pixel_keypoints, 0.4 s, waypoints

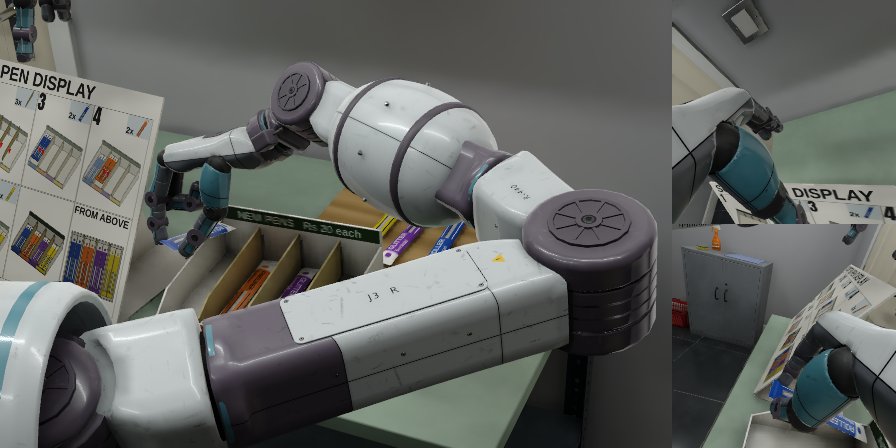R -200 16 1400, -31 90 30, -85 -41 34, 7, tips 21 39 153, 24 77 154, 9 55 79. L -393 -261 1498, 5 85 52, -9 52 -85, 119, tips 22 14 152, 30 -130 154, 6 -130 154. Base. Camera 852, -5 -85 -52

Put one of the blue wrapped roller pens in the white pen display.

R371431515351564516339554514t501513496i502488496m500500500 B500500500
